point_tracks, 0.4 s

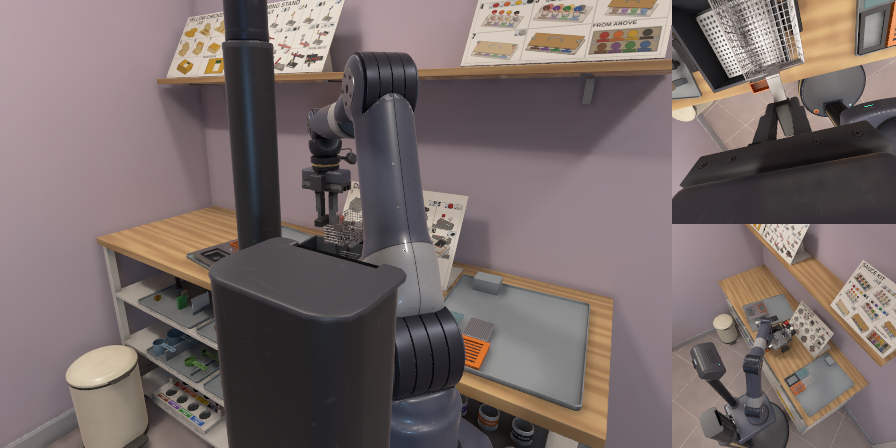R -22 -14 965, 2 95 32, 85 15 -50, 21. Base. Camera 563, 0 -95 -31
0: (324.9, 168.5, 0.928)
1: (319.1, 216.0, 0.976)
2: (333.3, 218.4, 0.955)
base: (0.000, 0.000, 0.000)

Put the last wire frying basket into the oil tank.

0: (290.9, 160.4, 0.965)
1: (290.2, 207.0, 1.009)
2: (296.6, 208.1, 0.999)
